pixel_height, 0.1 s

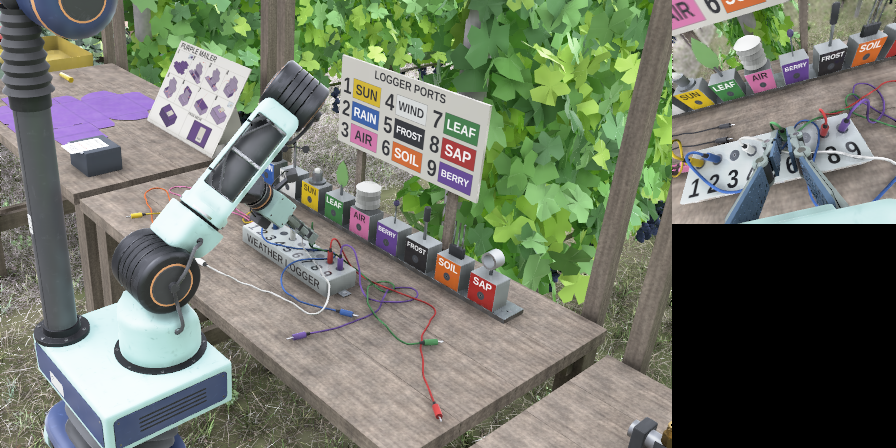R -27 829 1569, 55 70 46, 65 -1 -76, 11. Base. Camera 922, 2 45 89, 100 -5 0

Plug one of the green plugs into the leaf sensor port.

R298236093500500500489 B500500500
